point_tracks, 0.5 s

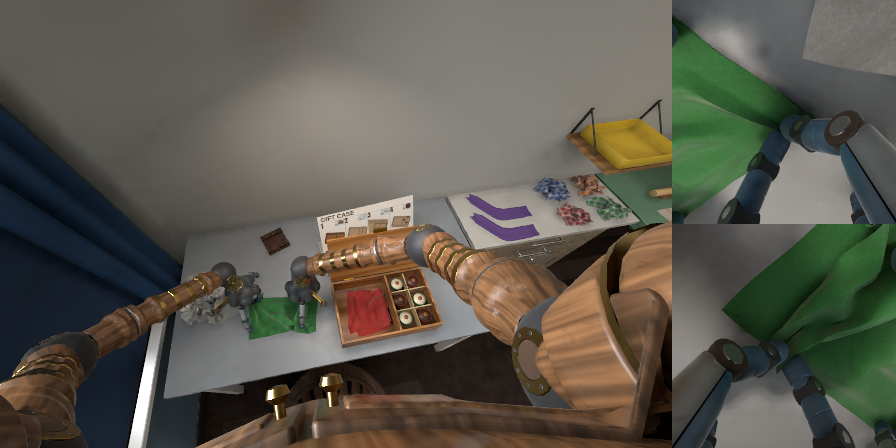R -140 308 1113, -10 57 82, -99 -1 -12, 0, tips 0 -8 179, 116 0 177, 0 10 179, -116 0 177. L -347 325 1115, 10 56 83, -99 10 5, 0, tips 0 10 178, 115 0 177, -3 -9 180, -115 0 177. Base. Camera 1126, 0 -56 -83
0: (301.7, 285.5, 1.015)
1: (304.1, 296.1, 1.115)
2: (299.3, 296.2, 1.112)
3: (0.000, -0.008, 0.179)
4: (0.116, 0.000, 0.177)
5: (0.000, 0.010, 0.179)
6: (-0.116, 0.000, 0.177)
10: (241.5, 290.1, 1.016)
11: (250.4, 300.2, 1.116)
12: (255.0, 299.8, 1.115)
13: (0.000, 0.010, 0.178)
14: (0.115, 0.000, 0.177)
15: (-0.003, -0.009, 0.180)
16: (-0.115, 0.000, 0.177)
base: (0.000, 0.000, 0.000)

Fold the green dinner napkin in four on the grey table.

0: (301.9, 285.6, 1.016)
1: (304.3, 296.2, 1.115)
2: (299.5, 296.3, 1.113)
3: (0.000, 0.008, 0.169)
5: (0.000, -0.013, 0.164)
6: (-0.116, 0.000, 0.176)
10: (242.4, 290.1, 1.016)
11: (250.9, 300.2, 1.116)
12: (256.1, 299.7, 1.115)
13: (0.000, 0.018, 0.176)
14: (0.134, 0.000, 0.166)
15: (0.000, -0.014, 0.176)
16: (-0.135, 0.000, 0.166)
